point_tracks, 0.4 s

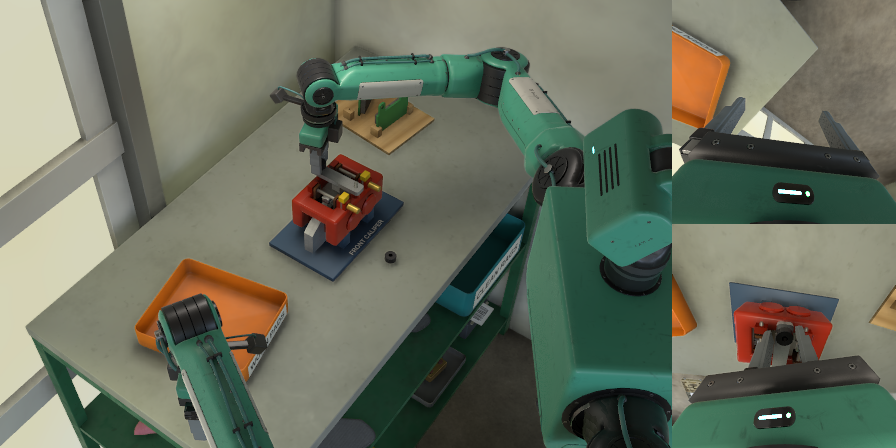R -34 -129 1785, 0 66 75, 30 -72 63, 33. L -207 280 1377, 0 67 74, -6 74 -67, 110. Base. Camera 1415, 0 -67 -74
0: (317.7, 117.0, 1.695)
1: (314.6, 169.5, 1.768)
2: (322.6, 152.2, 1.801)
10: (196.4, 357.2, 1.287)
11: (198.7, 435.7, 1.333)
12: (211.8, 364.1, 1.420)
base: (0.000, 0.000, 0.000)

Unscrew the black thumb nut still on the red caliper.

0: (318.1, 117.2, 1.695)
1: (306.8, 164.1, 1.779)
2: (331.0, 157.5, 1.791)
10: (196.5, 357.1, 1.287)
11: (198.8, 435.7, 1.333)
12: (211.9, 364.1, 1.420)
